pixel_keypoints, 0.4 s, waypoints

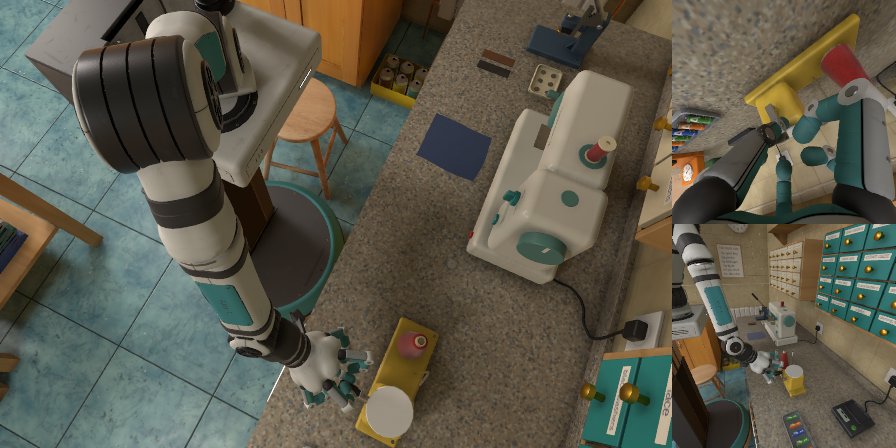R 27 291 839, 60 52 61, 67 8 -74, 21, tips 0 -3 148, 26 -9 108, 16 21 108, -16 22 108, -25 -8 108. Camera 1013, 0 -33 -94

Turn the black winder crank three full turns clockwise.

R459743486493764490509778484t500507497i500500500m500500500r500500500l500500500
